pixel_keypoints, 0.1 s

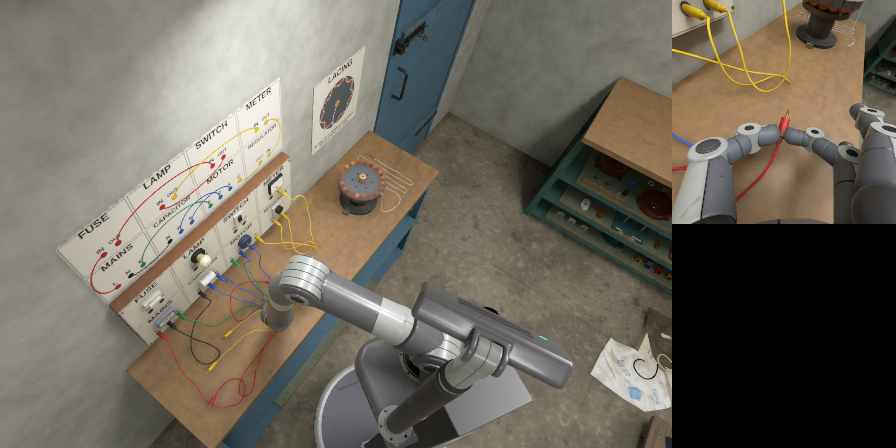R -126 188 1640, 21 -36 91, 97 19 -15, 4, tips 0 -17 160, 30 94 176, 0 10 159, -30 94 176. Base. Camera 2381, 7 -53 -85

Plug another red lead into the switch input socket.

R463596501468572501472572502t500511493i500500500m500489495 B500500500
